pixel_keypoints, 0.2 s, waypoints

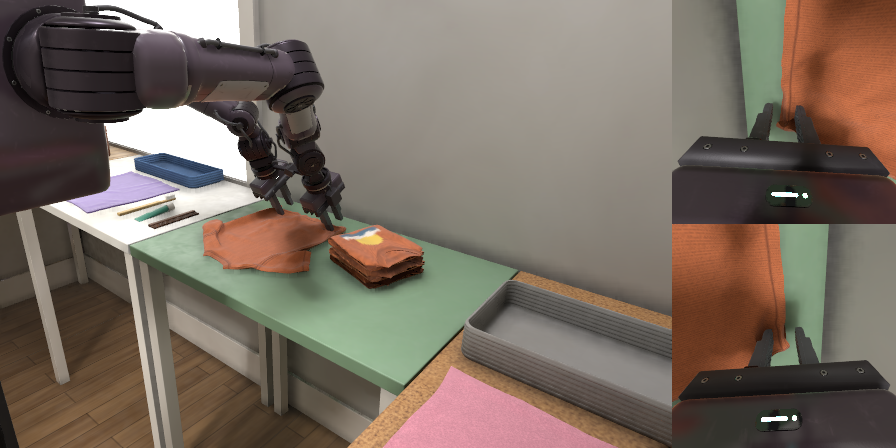R -6 -8 1234, 28 69 67, 57 -68 46, 30. L -141 -50 1332, 28 69 67, -57 68 -46, 30. Base. Camera 482, 2 -93 -38

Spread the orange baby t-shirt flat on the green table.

R483438498491500498502480498 L432419498441479497454458499 B500500500
